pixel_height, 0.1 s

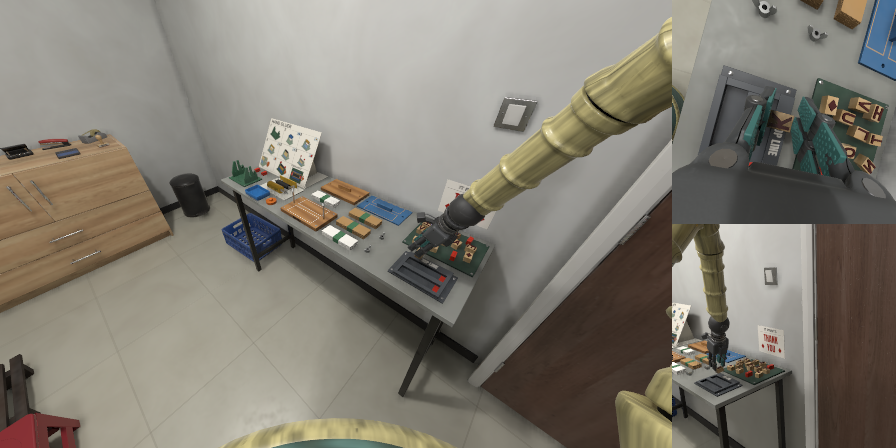R 285 563 602, -25 90 37, 65 -12 75, 32. Base. Camera 640, 0 61 79, 100 0 0

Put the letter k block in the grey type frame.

R413247071500499500490 B500500500
